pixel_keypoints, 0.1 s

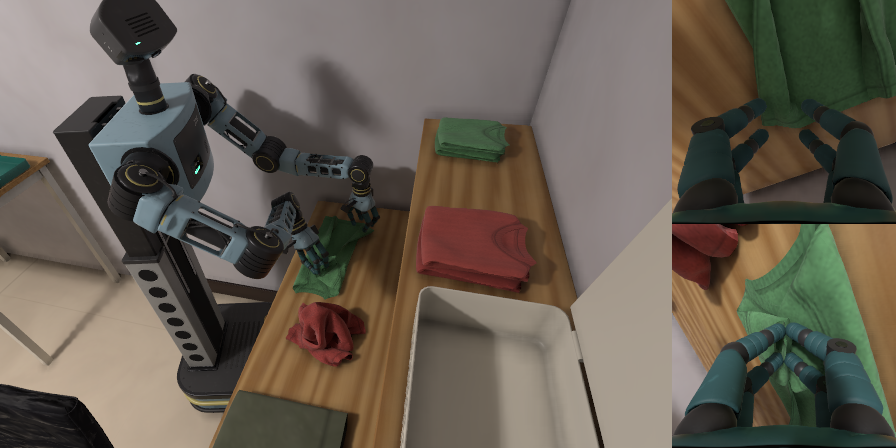R -50 134 1176, 45 86 23, -56 7 83, 0, tips 17 -5 132, 19 9 132, -19 7 132, -19 -8 133. L 93 -4 1302, 8 74 67, -69 -44 57, 34, tips 19 25 131, 19 -25 131, -19 -25 131, -19 25 131. Base. Camera 921, -5 -74 -67

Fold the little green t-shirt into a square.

R465514500t501529480i500460471m500461469r500541468 L526460504519494507532507503t500501500i500500500m500499500r500500500 B500500500
